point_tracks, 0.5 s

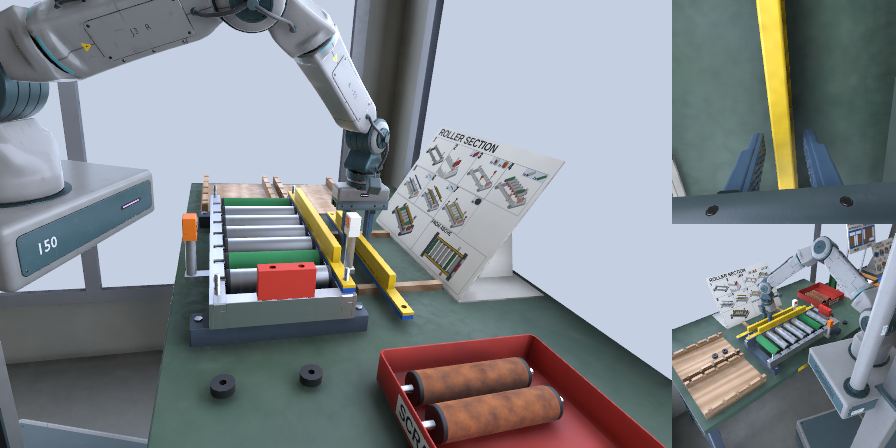R 42 32 896, -9 93 35, -96 2 -28, 35. Base. Camera 367, 9 -93 -34
0: (360.6, 184.4, 0.854)
1: (366.4, 237.5, 0.904)
2: (342.6, 238.2, 0.888)
base: (0.000, 0.000, 0.000)

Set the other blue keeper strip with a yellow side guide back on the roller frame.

0: (359.9, 188.8, 0.858)
1: (365.8, 241.4, 0.908)
2: (342.1, 242.2, 0.893)
